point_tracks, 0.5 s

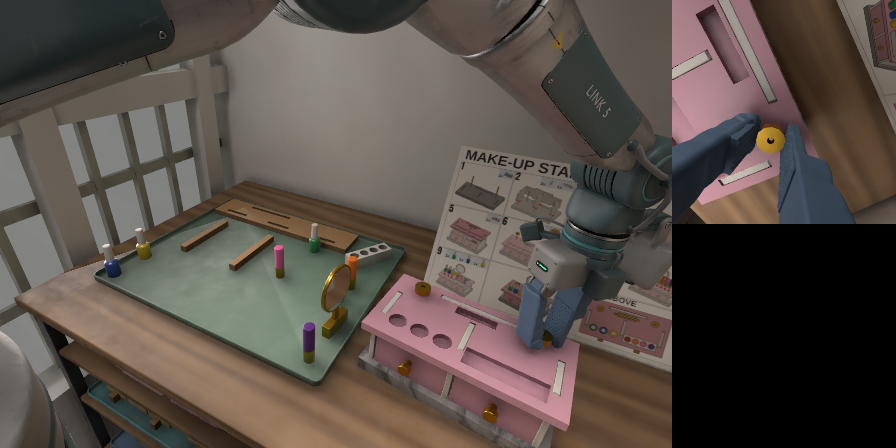R 298 153 517, -4 87 49, 97 -9 24, 24. Base. Camera 483, 4 -87 -49
0: (580.4, 262.5, 0.458)
1: (535.6, 335.7, 0.512)
2: (562.1, 330.6, 0.522)
base: (0.000, 0.000, 0.000)

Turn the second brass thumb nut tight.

0: (583.3, 267.9, 0.447)
1: (536.8, 331.1, 0.518)
2: (565.7, 348.2, 0.493)
